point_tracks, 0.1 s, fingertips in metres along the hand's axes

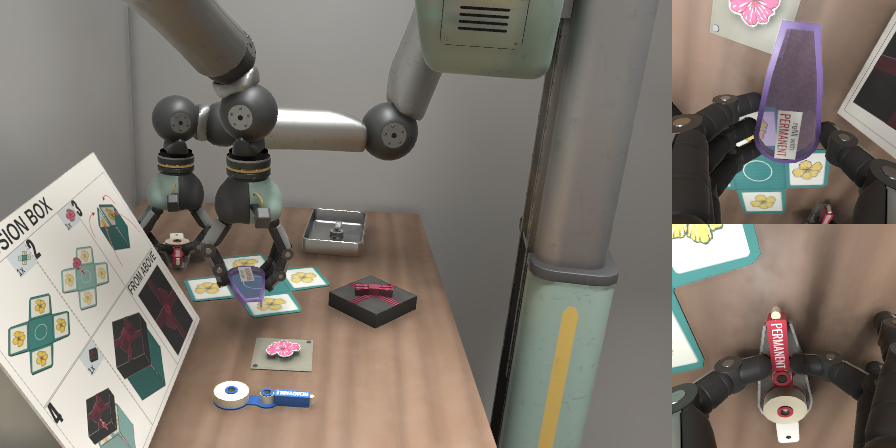R -275 52 1209, -7 95 30, -97 1 -24, 13, tips 0 -19 129, 23 78 145, 0 12 130, -23 79 144. L -125 71 1003, -4 93 35, -97 5 -25, 48, tips 0 36 145, 23 -26 146, 0 -29 146, -23 -25 146. Base. Camera 504, 6 -94 -35
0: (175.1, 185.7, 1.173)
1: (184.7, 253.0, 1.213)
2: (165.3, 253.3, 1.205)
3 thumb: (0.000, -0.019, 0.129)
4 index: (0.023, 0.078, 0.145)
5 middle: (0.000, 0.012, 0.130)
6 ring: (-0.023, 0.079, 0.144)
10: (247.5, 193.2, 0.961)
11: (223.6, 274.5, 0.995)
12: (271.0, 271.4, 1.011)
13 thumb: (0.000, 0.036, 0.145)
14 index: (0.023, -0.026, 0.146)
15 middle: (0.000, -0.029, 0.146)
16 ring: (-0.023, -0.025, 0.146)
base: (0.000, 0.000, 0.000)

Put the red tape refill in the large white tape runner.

0: (174.6, 180.7, 1.164)
1: (188.9, 247.4, 1.211)
2: (160.6, 248.0, 1.199)
3 thumb: (0.000, -0.025, 0.129)
4 index: (0.023, 0.092, 0.137)
5 middle: (0.000, 0.021, 0.130)
6 ring: (-0.023, 0.092, 0.137)
10: (247.7, 193.1, 0.961)
11: (228.9, 274.0, 0.997)
12: (266.1, 271.7, 1.010)
13 thumb: (0.000, 0.011, 0.138)
14 index: (0.023, -0.011, 0.142)
15 middle: (0.000, -0.014, 0.141)
16 ring: (-0.023, -0.012, 0.142)
base: (0.000, 0.000, -0.001)
